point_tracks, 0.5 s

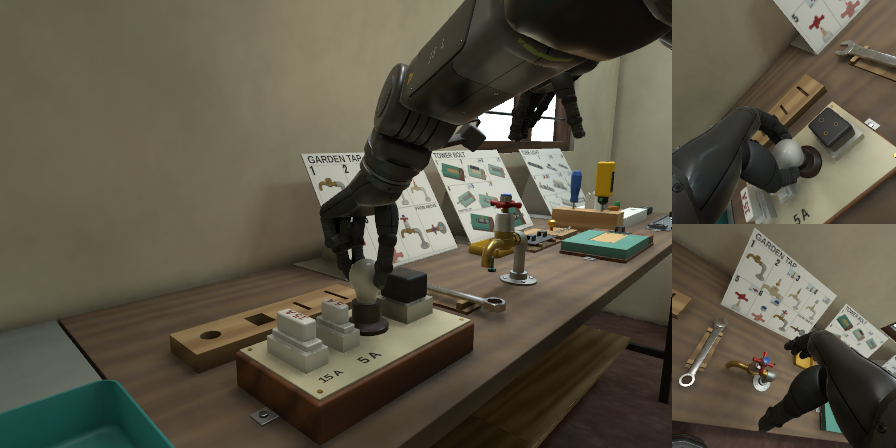R 357 -156 744, 1 99 17, -51 -14 85, 96, tips 15 -12 123, 21 106 124, 4 106 125, -13 107 122, -28 104 102. L 39 62 556, 1 99 17, 53 14 -83, 36, tips 15 -20 124, 24 -71 126, 6 -71 126, -10 -41 57, -22 -41 52. Camera 276, -1 -99 -17
0: (548.4, 57.9, 0.723)
1: (577.0, 130.1, 0.694)
2: (514.3, 132.8, 0.793)
3: (0.015, -0.012, 0.123)
4: (0.021, 0.106, 0.124)
5: (0.004, 0.106, 0.125)
6: (-0.013, 0.107, 0.122)
7: (-0.028, 0.104, 0.102)
10: (365.8, 177.1, 0.536)
11: (378.9, 276.4, 0.533)
12: (353.1, 266.4, 0.579)
13: (0.015, -0.020, 0.124)
14: (0.024, -0.071, 0.126)
15: (0.006, -0.071, 0.126)
16: (-0.010, -0.041, 0.057)
17: (-0.022, -0.041, 0.052)

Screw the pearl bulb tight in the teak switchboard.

0: (548.6, 57.8, 0.723)
1: (577.0, 130.1, 0.694)
2: (514.4, 132.7, 0.793)
10: (366.8, 176.8, 0.536)
11: (362.6, 275.4, 0.536)
12: (369.5, 267.0, 0.575)
13: (0.016, -0.042, 0.119)
14: (0.022, -0.060, 0.123)
15: (0.006, -0.059, 0.122)
16: (-0.010, -0.042, 0.056)
17: (-0.021, -0.041, 0.051)
